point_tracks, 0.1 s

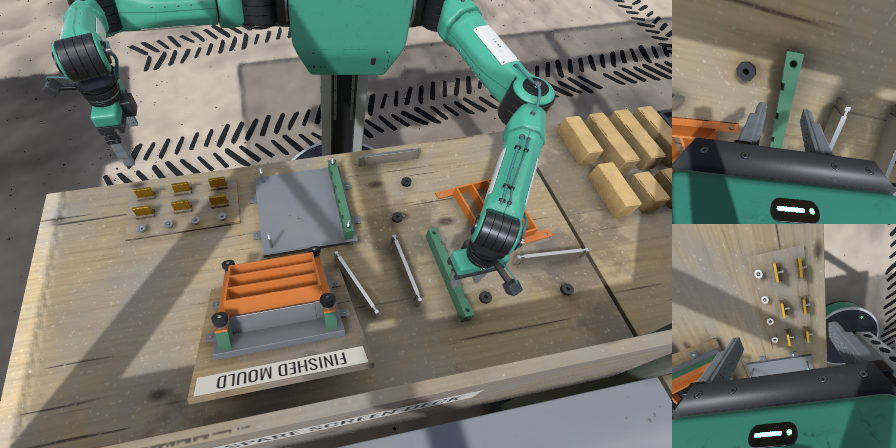R -455 -185 911, -2 54 84, -19 -83 52, 110. L 297 128 947, -1 54 84, -97 20 -14, 44. Base. Camera 953, 1 -54 -84
0: (104.3, 96.1, 0.810)
1: (127.0, 161.5, 0.877)
2: (131.0, 118.8, 0.945)
10: (480.7, 254.0, 0.846)
11: (451.5, 281.9, 0.942)
12: (477.3, 275.9, 0.951)
base: (0.000, 0.000, 0.000)

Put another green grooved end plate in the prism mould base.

0: (104.5, 96.1, 0.810)
1: (127.1, 161.5, 0.877)
2: (131.1, 118.9, 0.945)
10: (478.1, 250.8, 0.854)
11: (451.7, 278.2, 0.952)
12: (472.9, 273.4, 0.959)
